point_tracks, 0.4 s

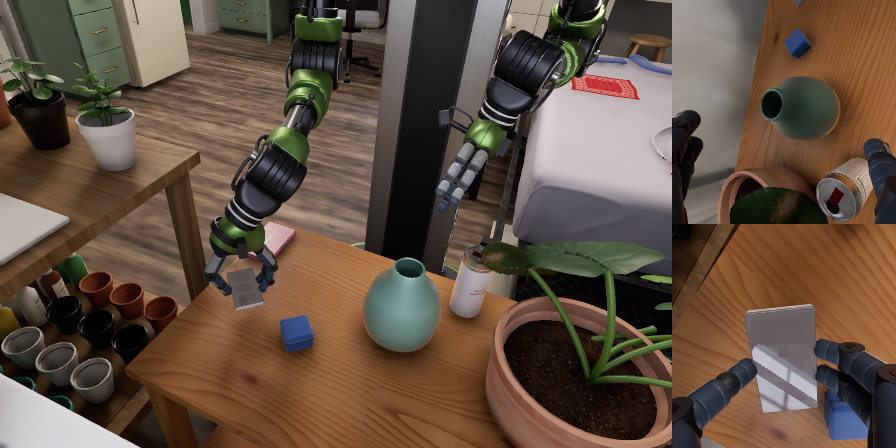R -169 111 800, -4 80 60, 94 -18 30, 45, tips 0 -30 145, 12 32 146, -12 32 147. L 183 -42 725, -52 85 2, 18 9 98, 126, tips 0 75 145, 12 -74 147, -12 -74 147. Camera 1265, 4 -79 -61
0: (236.4, 231.9, 0.728)
1: (224.8, 287.7, 0.790)
2: (260.1, 279.8, 0.810)
3: (0.000, -0.030, 0.145)
4: (0.012, 0.032, 0.146)
5: (-0.012, 0.032, 0.147)
10: (484.0, 135.7, 0.723)
11: (443.2, 203.8, 0.796)
12: (449.1, 190.5, 0.653)
13: (0.000, 0.075, 0.145)
14: (0.012, -0.074, 0.147)
15: (-0.012, -0.074, 0.147)

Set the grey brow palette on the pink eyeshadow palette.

0: (249.8, 203.8, 0.792)
1: (241.6, 253.5, 0.863)
2: (267.2, 254.0, 0.865)
3: (0.000, -0.015, 0.141)
4: (0.012, 0.019, 0.144)
5: (-0.012, 0.018, 0.144)
10: (484.0, 135.6, 0.723)
11: (443.2, 203.8, 0.796)
12: (449.2, 190.5, 0.653)
